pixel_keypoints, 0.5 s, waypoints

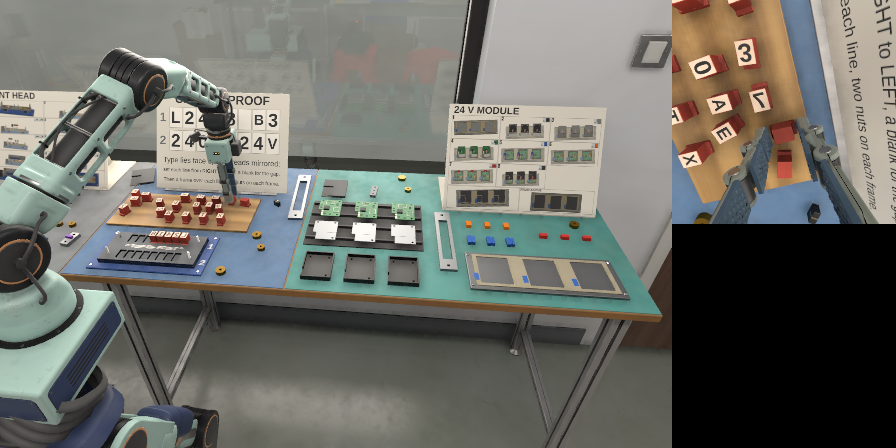R -311 -93 1341, 2 80 59, 10 -59 80, 31. Base. Camera 746, -2 -81 -59

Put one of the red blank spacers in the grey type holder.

R387399501393457507396448496 B500500500
